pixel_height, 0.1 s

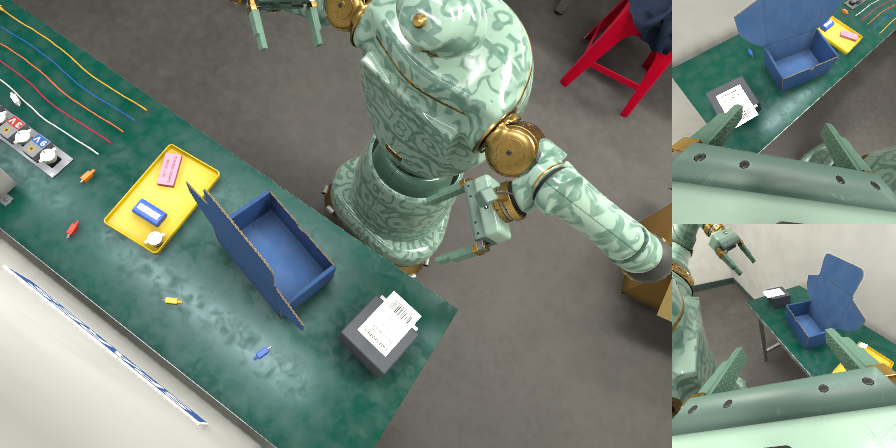R -20 777 713, 27 42 -87, -88 -26 -39, 110. L 264 827 344, -68 73 -8, -5 7 100, 110. Base. Camera 1078, 8 92 39, 100 -9 0

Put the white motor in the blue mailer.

R290041301500500500500 L438228250 B525456533
